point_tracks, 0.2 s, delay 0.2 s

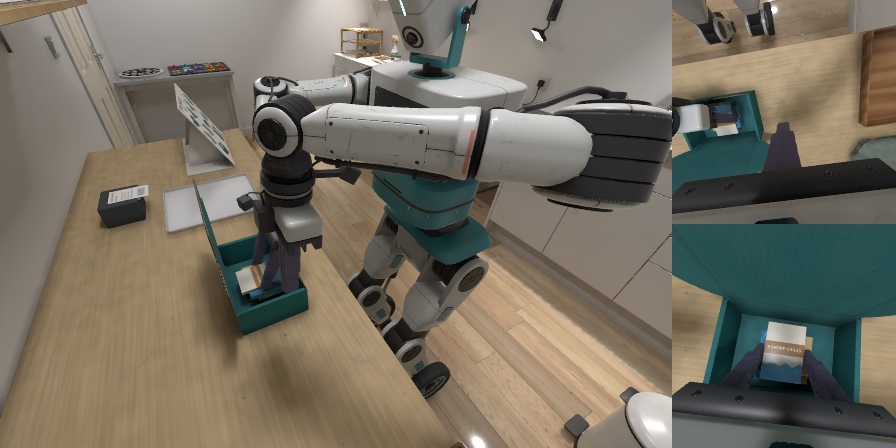R -182 116 739, -33 83 44, -45 -55 71, 73. L -76 96 499, -8 81 58, 44 55 -71, 0. Base. Camera 1404, 0 -79 -61
0: (272.6, 229.9, 0.686)
1: (266.0, 283.5, 0.706)
2: (255.7, 258.5, 0.771)
10: (287.9, 222.5, 0.429)
11: (290.9, 285.6, 0.492)
12: (286.9, 277.2, 0.506)
base: (0.000, 0.000, 0.000)

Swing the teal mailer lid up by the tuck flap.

0: (272.2, 227.0, 0.681)
1: (266.6, 283.7, 0.694)
2: (254.3, 254.0, 0.772)
10: (288.7, 221.4, 0.429)
11: (290.3, 284.5, 0.492)
12: (285.5, 276.3, 0.506)
